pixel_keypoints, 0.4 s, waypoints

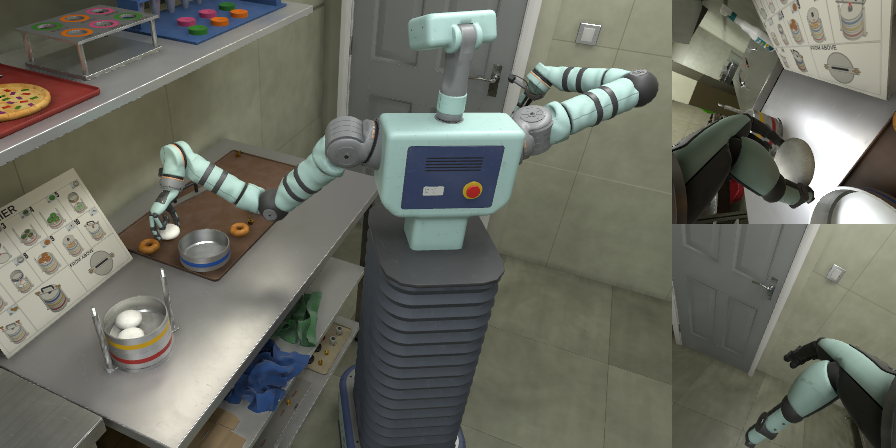R 601 -372 1818, -32 65 69, 56 -46 69, 81, tips 13 -10 103, 18 89 104, 3 90 105. L -457 19 1487, 15 86 49, 48 -49 72, 37, tips 13 -4 105, 13 -70 105, 6 -38 53. Base. Camera 1884, 4 -82 -57

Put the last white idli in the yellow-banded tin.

R699287500674339500683325500 L299477429319529434313544438t501488500i500510500m500500500 B500500500
